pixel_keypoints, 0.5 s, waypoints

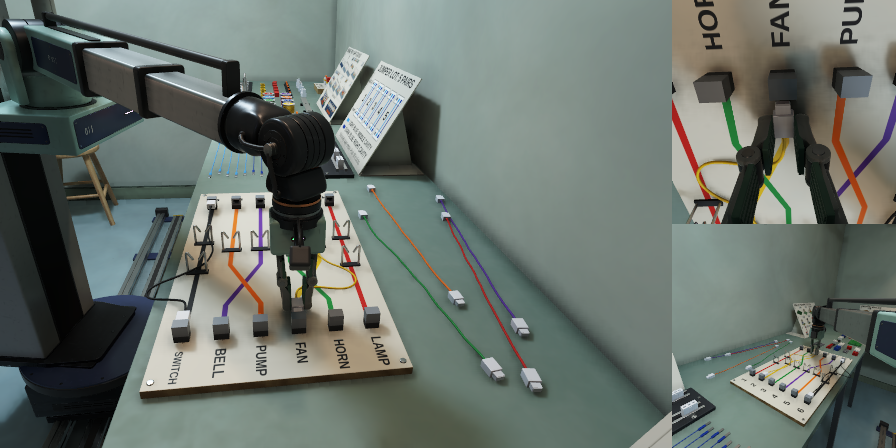R -57 106 628, -4 90 44, -99 3 -16, 16. Camera 415, 4 -90 -44

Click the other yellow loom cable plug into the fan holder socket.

R462506469469619470455620473
